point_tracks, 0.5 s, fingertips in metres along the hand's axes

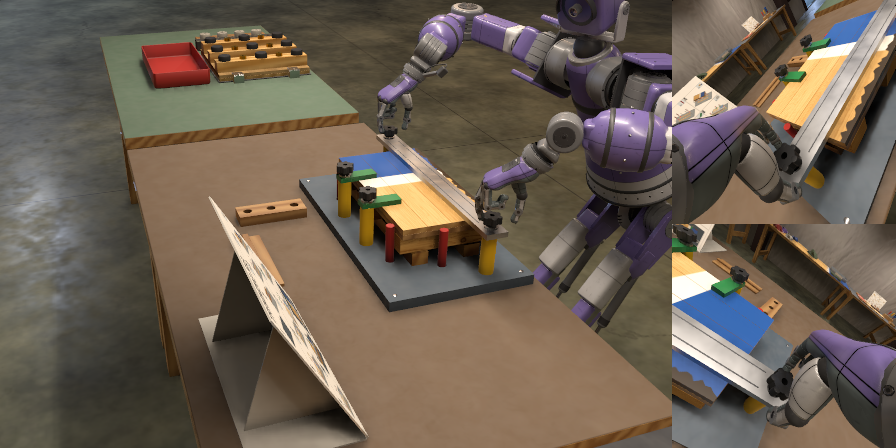R 154 -262 1986, 0 89 46, -95 15 -29, 33, tips 14 14 124, 17 81 126, 7 43 74, -10 40 66. L 334 -17 1519, 0 89 46, 98 9 -17, 33, tips 15 -14 124, 13 -80 125, 7 -43 74, -10 -40 66. Base. Camera 847, 0 -89 -46
0: (393.9, 82.2, 1.931)
1: (401.3, 124.6, 1.994)
2: (383.2, 126.8, 1.979)
3 thumb: (0.014, 0.014, 0.124)
4 index: (0.017, 0.081, 0.126)
5 middle: (0.007, 0.043, 0.074)
6 ring: (-0.010, 0.040, 0.066)
10: (503.4, 160.7, 1.463)
11: (510.2, 215.8, 1.514)
12: (484.2, 213.5, 1.523)
13 thumb: (0.015, -0.014, 0.124)
14 index: (0.013, -0.080, 0.125)
15 middle: (0.007, -0.043, 0.074)
16 ring: (-0.010, -0.040, 0.066)
base: (0.000, 0.000, 0.000)

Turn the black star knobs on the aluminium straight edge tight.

0: (390.0, 83.8, 1.929)
1: (397.2, 126.2, 1.992)
2: (379.5, 128.3, 1.977)
3 thumb: (0.014, 0.016, 0.124)
4 index: (0.015, 0.080, 0.126)
10: (497.4, 161.2, 1.468)
11: (504.1, 216.1, 1.519)
12: (478.5, 213.9, 1.528)
13 thumb: (0.015, -0.016, 0.124)
14 index: (0.015, -0.080, 0.126)
15 middle: (0.007, -0.043, 0.073)
16 ring: (-0.010, -0.041, 0.065)
